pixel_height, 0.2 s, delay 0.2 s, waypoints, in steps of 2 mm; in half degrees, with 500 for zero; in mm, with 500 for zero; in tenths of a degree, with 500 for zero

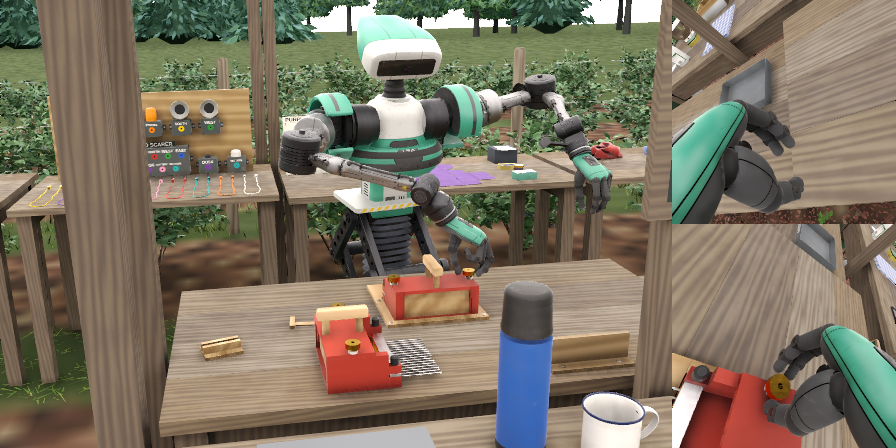R 293 566 1543, -1 100 0, 100 1 -7, 30, tips 15 24 124, 24 70 125, 6 69 125, -10 40 66, -21 39 59. L 663 497 1822, 1 100 1, -44 0 90, 32, tips 15 -23 124, 24 -70 126, 6 -70 125, -10 -40 66, -21 -39 59. Base. Camera 1505, -1 28 96, 100 3 0

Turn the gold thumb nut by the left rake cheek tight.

R468269469500450500499t501501500m500500500r500500499l500500500 L588205504500500500501t500501500i500499499m500499500r500500500l500500500 B500500500
